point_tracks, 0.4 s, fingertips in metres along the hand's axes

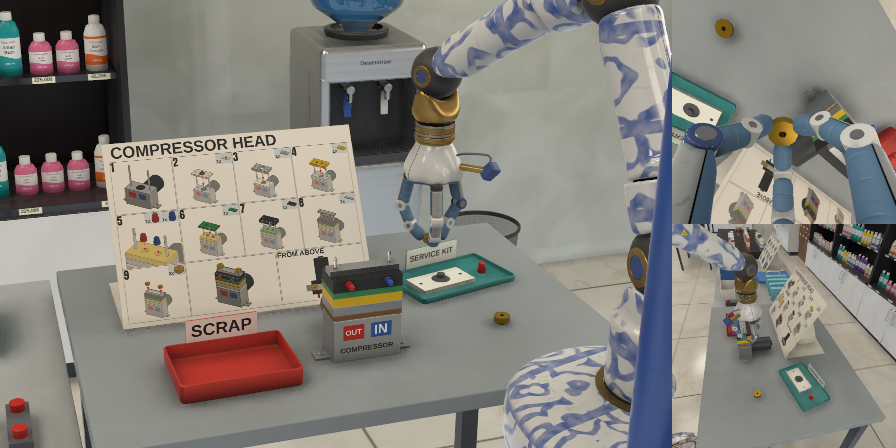R 145 15 1706, 0 93 37, -84 20 -51, 21, tips 0 -19 146, 16 8 145, -16 8 145. Base. Camera 797, 1 -93 -36
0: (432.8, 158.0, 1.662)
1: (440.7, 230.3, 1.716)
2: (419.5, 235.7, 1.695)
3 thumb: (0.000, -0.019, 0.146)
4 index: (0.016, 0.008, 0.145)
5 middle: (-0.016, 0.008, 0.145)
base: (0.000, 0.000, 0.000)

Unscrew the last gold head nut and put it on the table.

0: (458.8, 207.4, 1.714)
1: (464.1, 279.1, 1.757)
2: (447.8, 279.2, 1.757)
3 thumb: (0.000, -0.007, 0.140)
4 index: (0.006, 0.000, 0.139)
5 middle: (-0.007, 0.000, 0.140)
